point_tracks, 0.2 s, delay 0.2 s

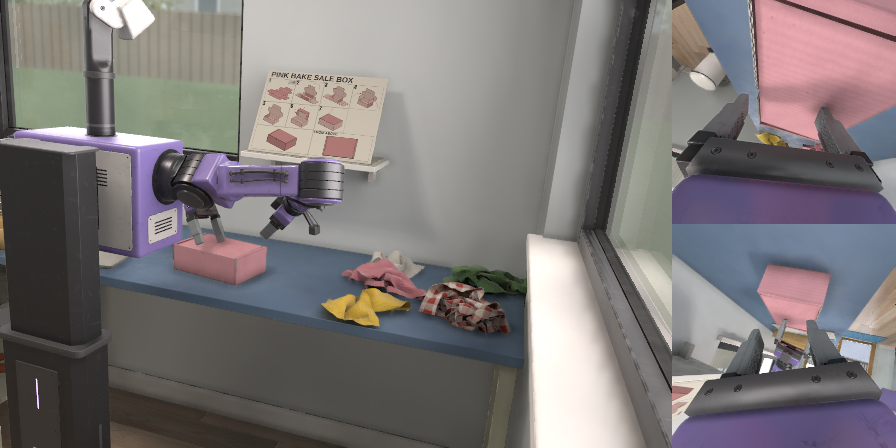R -182 7 1663, -53 44 72, -44 58 -68, 61. L -383 46 1780, 33 94 -12, 43 -4 90, 94. Base. Camera 629, 7 -96 -25
0: (291.2, 205.7, 1.577)
1: (278.1, 217.1, 1.691)
2: (263.6, 233.8, 1.635)
10: (197.6, 201.3, 1.794)
11: (220.8, 236.9, 1.831)
12: (197.3, 239.3, 1.729)
base: (0.000, 0.000, 0.000)

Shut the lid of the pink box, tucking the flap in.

0: (291.6, 205.7, 1.578)
1: (281.3, 213.7, 1.704)
2: (260.8, 237.2, 1.626)
10: (197.9, 202.6, 1.795)
11: (220.7, 238.5, 1.832)
12: (197.3, 240.5, 1.729)
